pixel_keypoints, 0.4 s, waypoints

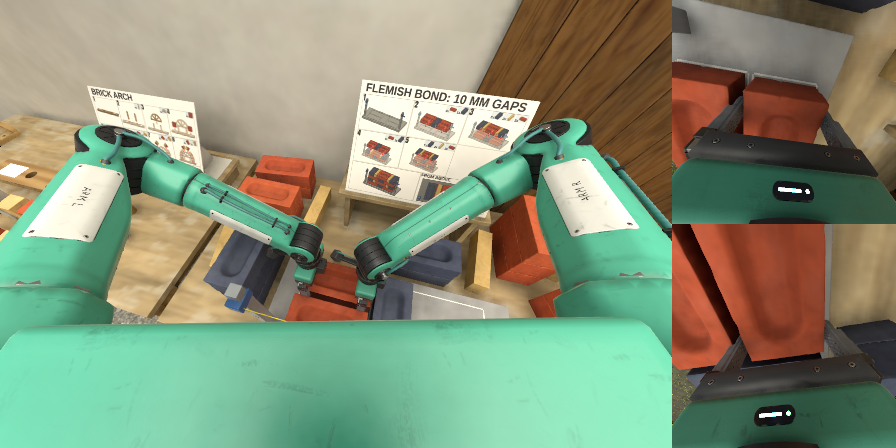R 84 193 663, 0 57 82, 26 -79 55, 105. L -71 158 686, 0 56 83, 27 -80 54, 105. Base. Head -1 56. Camera 738, 0 -56 -83

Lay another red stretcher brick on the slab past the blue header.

R532570487523626489531565490 L471548488 B500500500
